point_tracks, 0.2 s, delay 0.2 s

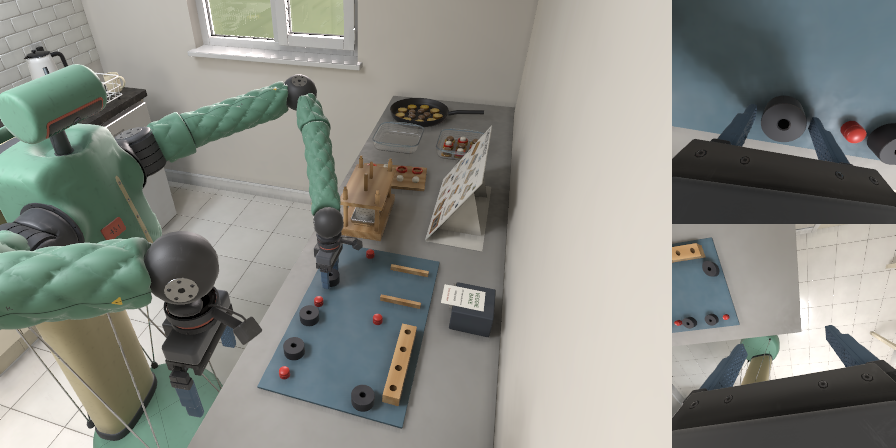R -182 218 697, 2 80 60, -21 59 -78, 110. L -17 162 1469, 2 80 60, -33 58 -75, 74. Base. Camera 1900, -3 -80 -60
0: (195.3, 315.8, 0.625)
1: (228.6, 336.7, 0.748)
2: (192.3, 410.8, 0.647)
10: (328.3, 245.3, 1.397)
11: (324.4, 285.1, 1.434)
12: (334.5, 265.3, 1.504)
base: (0.000, 0.000, 0.000)

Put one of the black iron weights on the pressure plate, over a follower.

0: (194.8, 315.7, 0.625)
1: (228.1, 336.8, 0.748)
2: (191.7, 410.9, 0.646)
10: (328.1, 246.0, 1.398)
11: (324.3, 285.8, 1.435)
12: (334.4, 266.0, 1.505)
